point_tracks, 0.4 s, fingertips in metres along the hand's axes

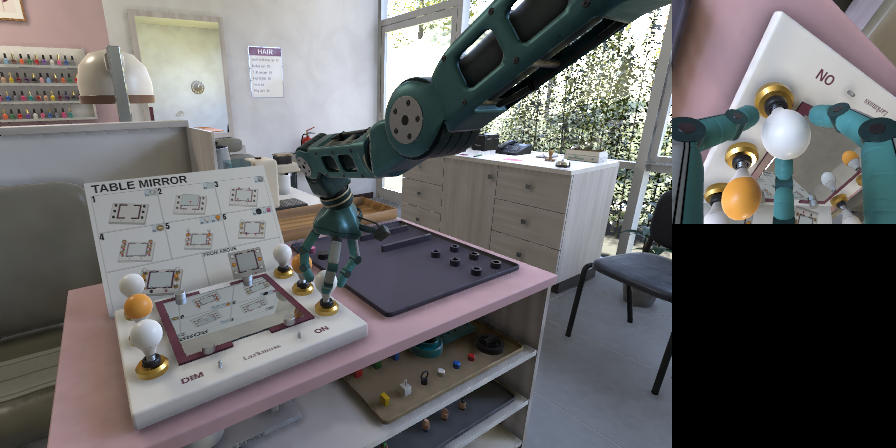R -20 110 749, -20 97 15, -81 -8 -58, 53, tips 0 -34 152, 30 17 152, -30 17 152. Base. Camera 427, -2 -95 -30
0: (337.2, 220.0, 0.731)
1: (339.8, 279.2, 0.771)
2: (309.1, 279.5, 0.728)
3 thumb: (0.000, -0.034, 0.152)
4 index: (0.030, 0.017, 0.152)
5 middle: (-0.030, 0.017, 0.152)
base: (0.000, 0.000, 0.000)

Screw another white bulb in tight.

0: (324.2, 218.1, 0.744)
1: (325.9, 276.0, 0.785)
2: (323.1, 283.1, 0.713)
3 thumb: (0.000, -0.034, 0.153)
4 index: (0.030, 0.017, 0.153)
5 middle: (-0.029, 0.018, 0.152)
